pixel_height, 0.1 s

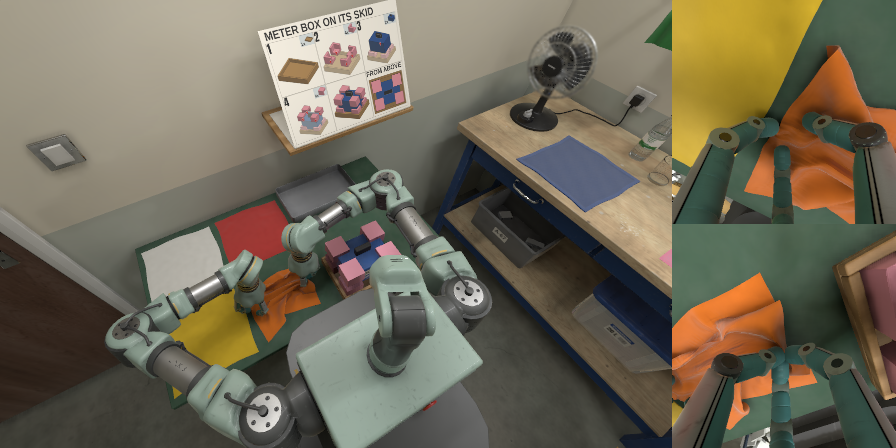R -101 948 473, -1 100 0, 86 1 -50, 0, tips 0 -7 145, 8 4 145, -7 0 144. L -268 975 382, -12 99 -7, 0 7 100, 29, tips 0 29 146, 13 -7 147, -20 -14 147. Base. Camera 993, 0 81 59, 100 0 0

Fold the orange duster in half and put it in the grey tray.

R305277045500500500525t500522485i471484475m528489477 L253306014500500500494t500502501i495503500m504505500 B500500500
